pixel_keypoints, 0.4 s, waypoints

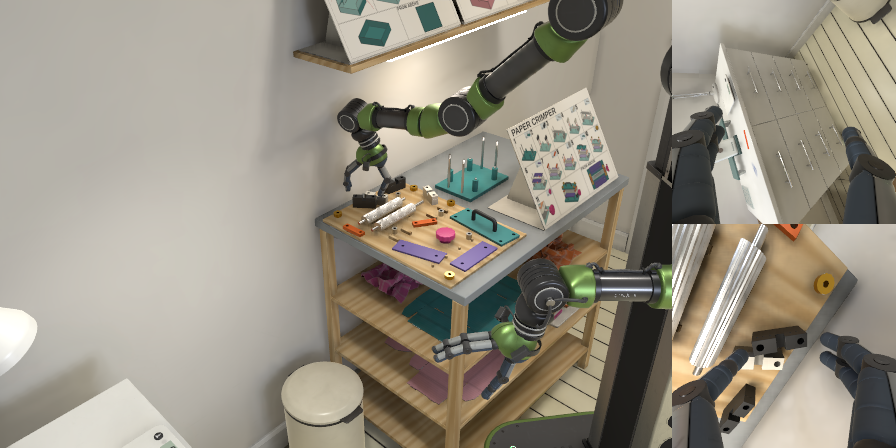R 86 -106 1926, -15 81 56, -97 -22 6, 79, tips 0 -49 145, 12 47 147, -12 48 147. L 245 283 1229, -73 59 35, 69 61 39, 126, tips 0 75 145, 12 -74 147, -12 -74 147. Base. Camera 996, -6 -85 -52

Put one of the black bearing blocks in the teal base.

R533405509545463507510453509t500500500i500500500m500500500 L679671500650749500603689500i500500500m500500500 B500500500
